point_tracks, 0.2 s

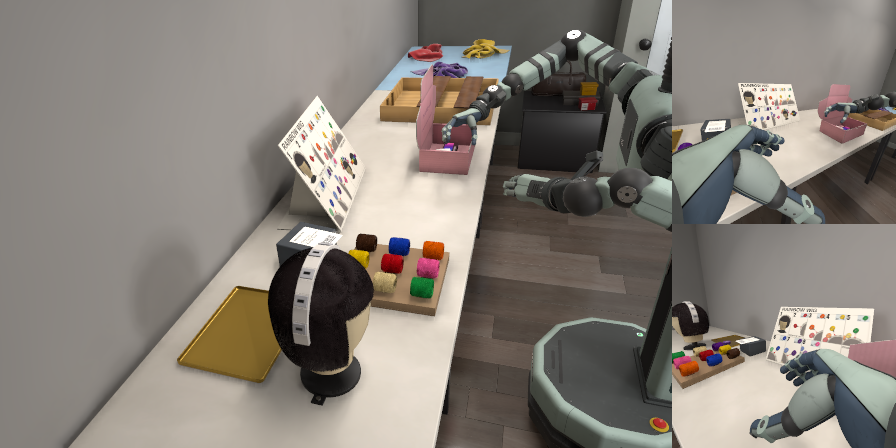R 372 -251 1526, -14 93 -34, -99 -14 1, 64, tips 12 1 105, 18 77 106, 3 78 106, -10 78 102. L 429 -76 1111, 39 6 92, 88 28 -39, 81, tips 13 10 103, 18 -89 104, 3 -90 105, -11 -90 102. Base. Camera 769, -8 -85 -51
0: (461.9, 104.5, 1.567)
1: (473.8, 140.8, 1.526)
2: (445.8, 136.8, 1.526)
3: (0.012, 0.001, 0.105)
4: (0.018, 0.077, 0.106)
5: (0.003, 0.078, 0.106)
6: (-0.010, 0.078, 0.102)
10: (530.8, 180.1, 1.001)
11: (557.3, 193.7, 1.092)
12: (509.5, 182.1, 1.131)
13: (0.013, 0.010, 0.103)
14: (0.018, -0.089, 0.104)
15: (0.003, -0.090, 0.105)
16: (-0.011, -0.090, 0.102)
base: (0.000, 0.000, 0.000)

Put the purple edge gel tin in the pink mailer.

0: (462.1, 104.4, 1.568)
1: (474.1, 140.6, 1.526)
2: (446.0, 136.6, 1.527)
4: (0.018, 0.078, 0.106)
5: (0.003, 0.077, 0.106)
10: (531.2, 179.7, 1.001)
11: (557.6, 193.4, 1.092)
12: (509.9, 181.8, 1.131)
15: (0.003, -0.089, 0.105)
base: (0.002, 0.002, 0.003)
